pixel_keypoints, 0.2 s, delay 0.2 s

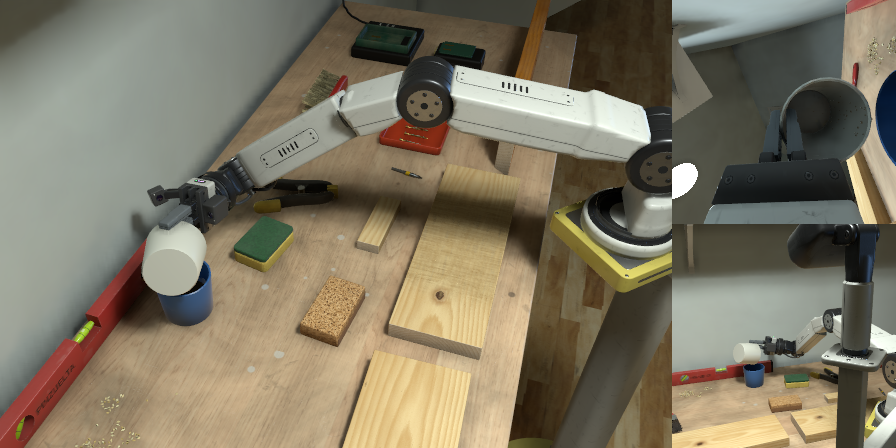R -233 5 937, -41 45 -79, 2 87 49, 5. Camera 805, 0 -74 -67

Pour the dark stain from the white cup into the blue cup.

R379444471332512483334528485
